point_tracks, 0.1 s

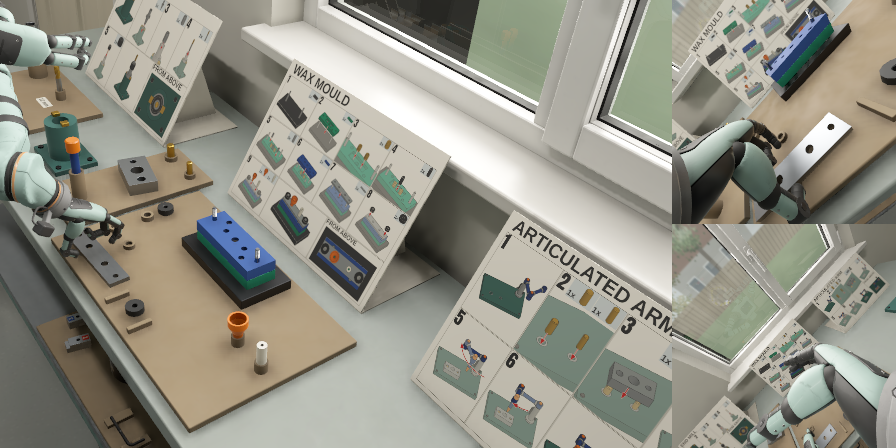R -333 -222 807, -10 -44 89, 88 38 29, 81, tips 13 -10 103, 18 89 104, 3 90 105. L -415 44 1230, -9 80 59, -76 33 -57, 35, tips 13 -6 93, 13 -72 94, 5 -36 63. Camera 827, 9 -80 -59
0: (6.7, 50.1, 0.700)
1: (-5.8, 4.7, 0.792)
2: (83.2, 45.9, 0.821)
3: (0.013, -0.010, 0.103)
4: (0.018, 0.089, 0.104)
5: (0.003, 0.090, 0.105)
10: (85.4, 190.8, 1.159)
11: (77.9, 254.4, 1.214)
12: (108.4, 243.1, 1.246)
13: (0.013, -0.006, 0.093)
14: (0.013, -0.072, 0.094)
15: (0.005, -0.036, 0.063)

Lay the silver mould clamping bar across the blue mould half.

0: (7.1, 50.5, 0.700)
1: (-5.4, 5.0, 0.792)
2: (83.7, 46.2, 0.821)
10: (86.5, 191.5, 1.168)
11: (78.8, 254.9, 1.222)
12: (109.2, 243.5, 1.254)
